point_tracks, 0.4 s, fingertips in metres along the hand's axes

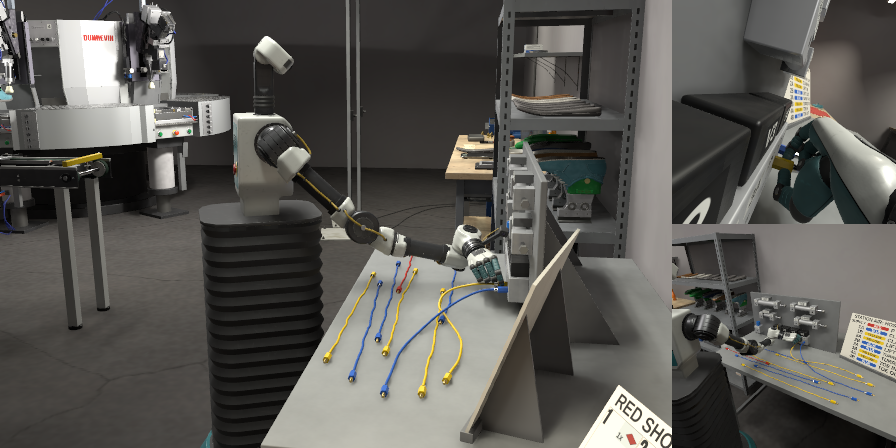R 441 171 1877, 34 86 -37, -18 -33 -93, 1, tips 16 35 105, 18 58 108, 7 45 63, -11 43 56, -22 42 51. Base. Camera 651, -1 -97 -22
0: (482.2, 248.1, 1.922)
1: (501.2, 288.7, 1.887)
2: (501.5, 286.7, 1.867)
3 thumb: (0.016, 0.035, 0.105)
4 index: (0.018, 0.058, 0.108)
5 middle: (0.007, 0.045, 0.063)
6 ring: (-0.011, 0.043, 0.056)
7 little: (-0.022, 0.042, 0.051)
base: (0.000, 0.000, 0.000)

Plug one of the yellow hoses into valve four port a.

0: (485.0, 247.3, 1.921)
1: (504.3, 287.9, 1.886)
2: (504.7, 286.1, 1.868)
3 thumb: (0.020, 0.055, 0.094)
4 index: (0.023, 0.038, 0.095)
6 ring: (-0.011, 0.044, 0.056)
7 little: (-0.022, 0.042, 0.050)
